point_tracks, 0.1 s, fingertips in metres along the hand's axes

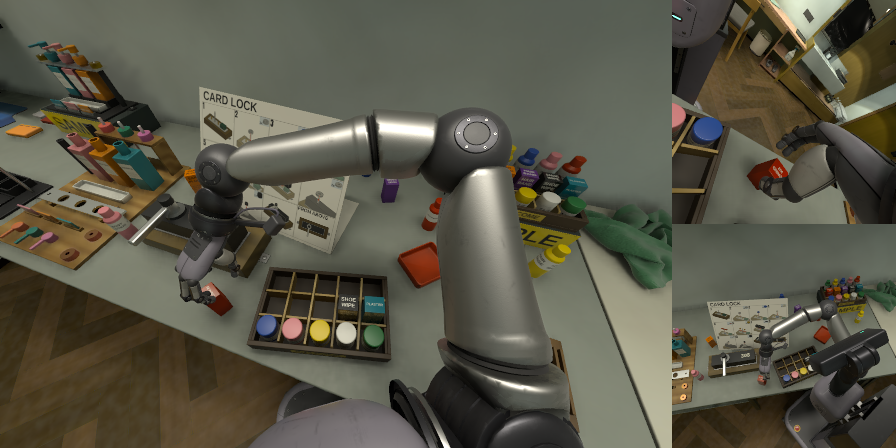R -198 104 394, 1 62 78, -61 62 -49, 39, tips 12 13 104, 20 65 105, 5 65 105, -8 34 55. Base. Head -13 52. Camera 493, 0 -62 -78
0: (183.8, 245.3, 0.300)
1: (234.5, 270.7, 0.409)
2: (205.1, 296.6, 0.380)
3 thumb: (0.012, 0.013, 0.104)
4 index: (0.020, 0.065, 0.105)
5 middle: (0.005, 0.065, 0.105)
6 ring: (-0.008, 0.034, 0.055)
base: (0.000, 0.000, 0.000)
head: (-0.220, 0.901)

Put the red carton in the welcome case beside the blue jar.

0: (157.7, 249.1, 0.312)
1: (214.6, 273.5, 0.419)
2: (182.8, 296.3, 0.393)
